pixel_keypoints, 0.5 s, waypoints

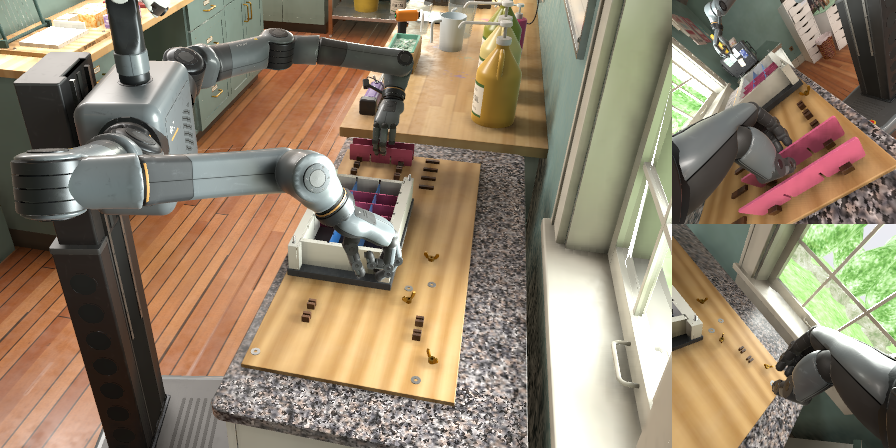R 57 75 1086, -1 83 55, 100 -4 7, 14, tips 17 32 124, 25 62 124, 6 62 125, -13 40 67. L 126 -214 1814, -4 89 45, 23 -43 87, 17, tips 16 -30 123, 25 -63 125, 6 -63 124, -13 -40 66. Base. Camera 874, 0 -84 -55

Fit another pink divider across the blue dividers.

R535475500521566500544564500t500500500i500500500m500500500r500500499 L546324500545383496543388504t501494500i499511499m500509500r500500499 B500500500
